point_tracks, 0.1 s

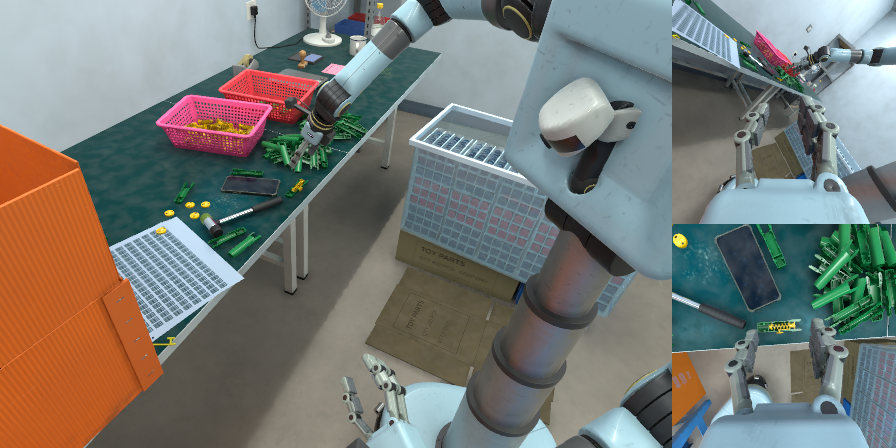R -99 -186 1204, -41 48 77, 46 -62 63, 66. L 37 224 652, -34 -61 72, 73 -65 -21, 40. Camera 744, 5 -77 -64
0: (315.8, 127.8, 1.111)
1: (291.3, 164.2, 1.177)
2: (307.1, 147.9, 1.231)
10: (394.8, 451.3, 0.566)
11: (375.0, 360.7, 0.645)
12: (345.3, 383.7, 0.658)

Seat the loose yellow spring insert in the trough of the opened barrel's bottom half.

done
